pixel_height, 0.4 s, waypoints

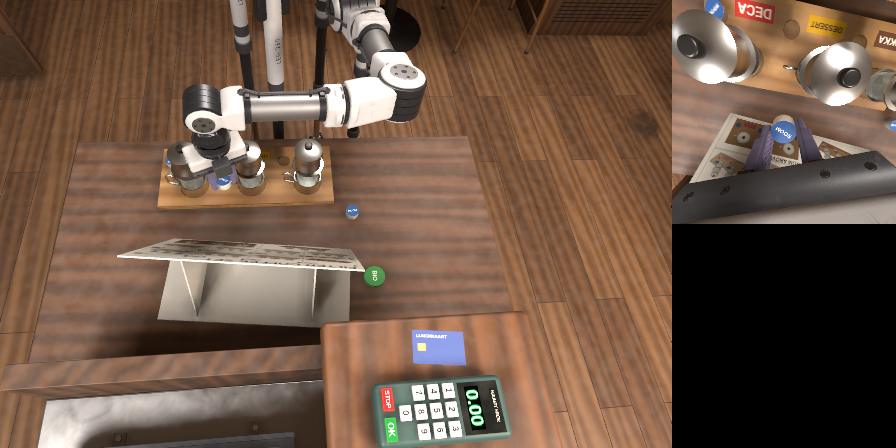R -182 812 500, 0 100 -1, 88 1 47, 31. Base. Camera 973, 7 89 45, 100 -7 0

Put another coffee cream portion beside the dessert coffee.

R218144200500513499494 B500500500
